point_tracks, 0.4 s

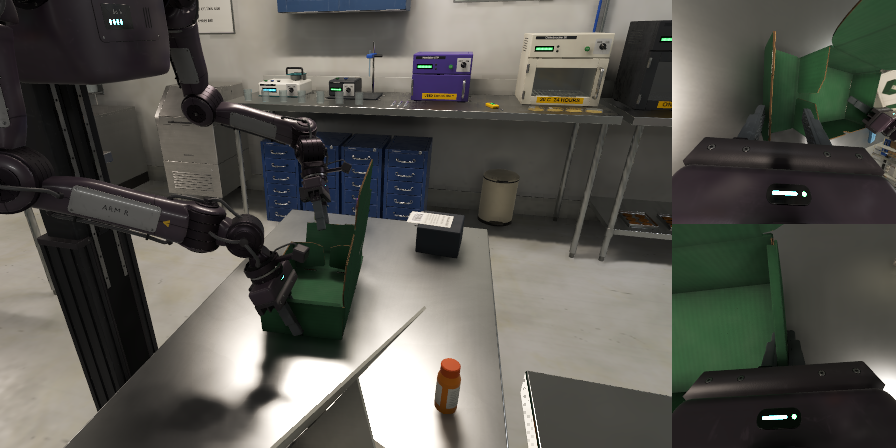R -75 198 818, 42 85 30, -19 41 -89, 9. L -32 8 1084, 18 97 -17, -17 -14 -98, 53. Base. Camera 544, -1 -91 -42
0: (267.4, 274.4, 0.782)
1: (298.6, 320.1, 0.831)
2: (294.5, 329.5, 0.805)
10: (314.8, 181.8, 1.105)
11: (319.8, 224.2, 1.049)
12: (325.5, 227.9, 1.120)
base: (0.000, 0.000, 0.000)

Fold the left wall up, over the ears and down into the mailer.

0: (266.4, 277.9, 0.792)
1: (298.6, 322.8, 0.839)
2: (294.7, 331.6, 0.815)
10: (315.9, 183.4, 1.065)
11: (321.1, 227.1, 1.007)
12: (326.8, 231.4, 1.078)
